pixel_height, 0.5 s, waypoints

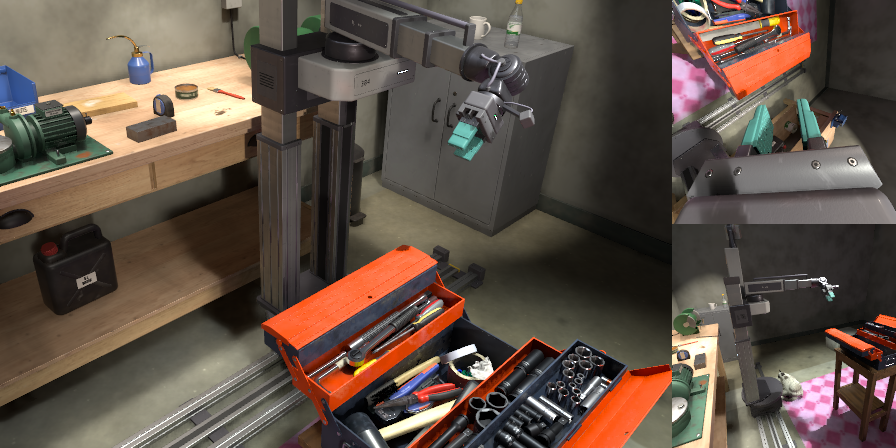R 273 501 1159, -53 66 -53, -47 -75 -47, 33. Base. Camera 950, 2 51 86, 100 -4 0

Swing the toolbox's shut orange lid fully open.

R452203320500500500500 B500500500
